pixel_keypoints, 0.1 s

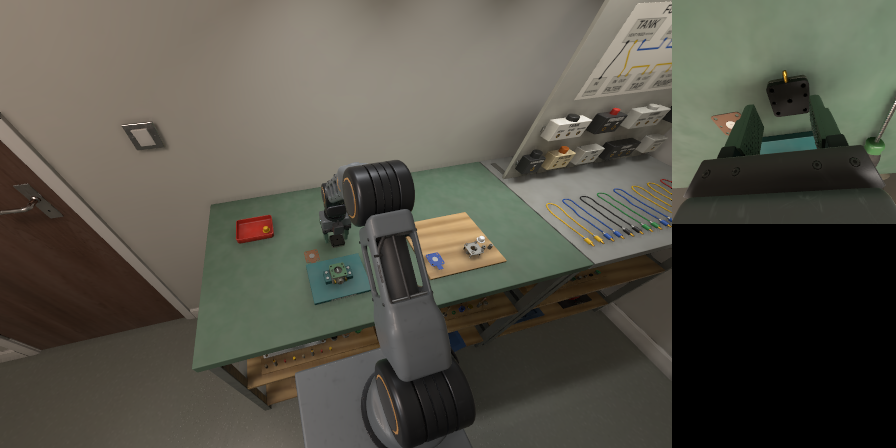R -2 39 882, 0 68 73, 97 -18 17, 56. Base. Head -15 47. Camera 715, 0 -68 -73

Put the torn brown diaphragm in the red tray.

R487482469478523472500516472
